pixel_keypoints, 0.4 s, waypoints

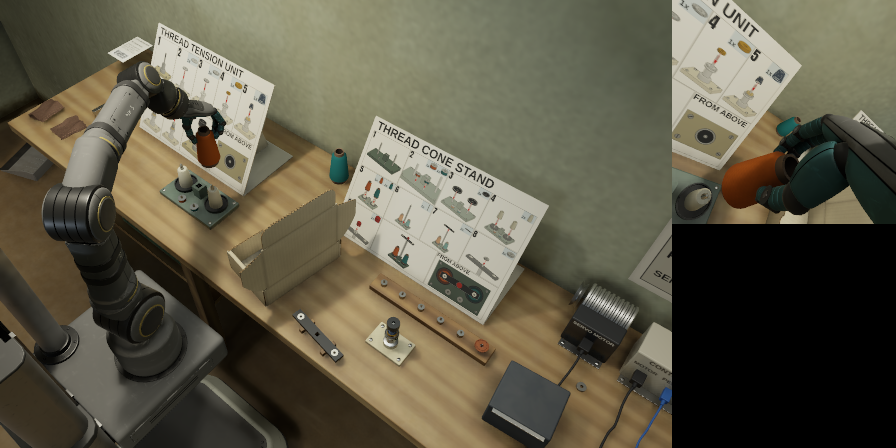R -288 -194 1260, -2 64 77, 85 -39 35, 33, tips 13 15 104, 20 61 105, 6 61 105. Base. Camera 1108, 0 -63 -78

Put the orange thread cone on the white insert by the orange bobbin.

R333299561336366559351357555t501516496i499492499m499491497 B500500500
